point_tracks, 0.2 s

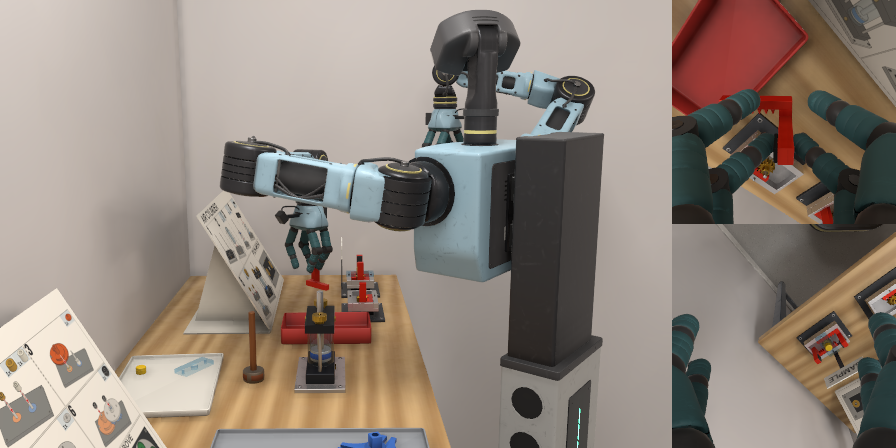R 272 -156 1742, 1 98 19, -64 15 -76, 112, tips 19 -66 131, 19 66 131, -19 66 131, -19 -66 131. L -60 88 1541, -1 99 16, -69 -12 71, 32, tips 18 24 131, 19 -24 131, -19 -13 132, -19 13 132. Base. Camera 522, -1 -98 -19
0: (443.9, 113.0, 1.719)
1: (456.2, 159.0, 1.791)
2: (429.0, 163.4, 1.692)
3: (0.019, -0.066, 0.131)
4: (0.019, 0.066, 0.131)
5: (-0.019, 0.066, 0.131)
6: (-0.019, -0.066, 0.131)
10: (308.1, 209.2, 1.522)
11: (300.4, 260.6, 1.559)
12: (315.8, 264.3, 1.522)
13: (0.018, 0.024, 0.131)
14: (0.019, -0.024, 0.131)
15: (-0.019, -0.013, 0.132)
16: (-0.019, 0.013, 0.132)
base: (0.000, 0.000, 0.000)

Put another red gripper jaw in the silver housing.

0: (444.2, 113.0, 1.719)
1: (456.3, 159.1, 1.792)
2: (429.2, 163.4, 1.692)
10: (333.4, 207.9, 1.581)
11: (328.5, 256.7, 1.625)
12: (336.8, 261.4, 1.578)
14: (0.019, -0.025, 0.132)
15: (-0.019, 0.001, 0.126)
16: (-0.019, -0.002, 0.126)
